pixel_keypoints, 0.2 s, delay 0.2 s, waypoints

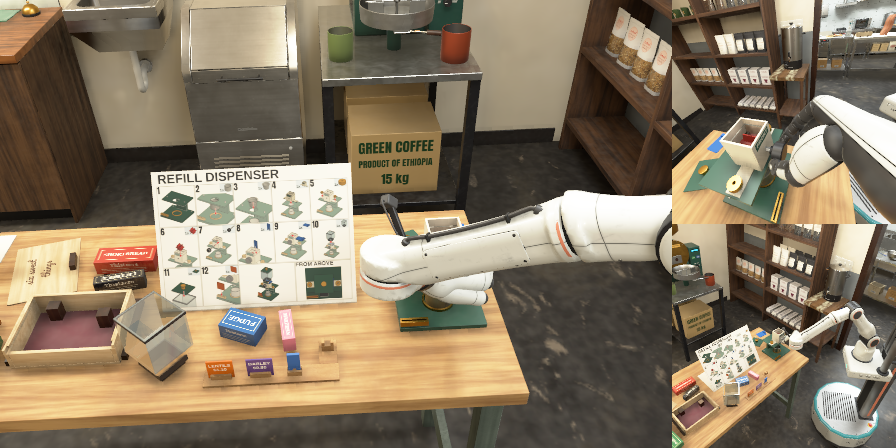R 217 85 1151, 3 21 98, 100 -9 -1, 19, tips 23 38 176, 23 93 178, 9 64 89, -15 61 79, -31 59 72. Base. Camera 940, -3 -80 -61

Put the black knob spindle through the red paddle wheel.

R622544508605560507618558507t504531490i504469489m500500500r500500499l501500500 B500500500
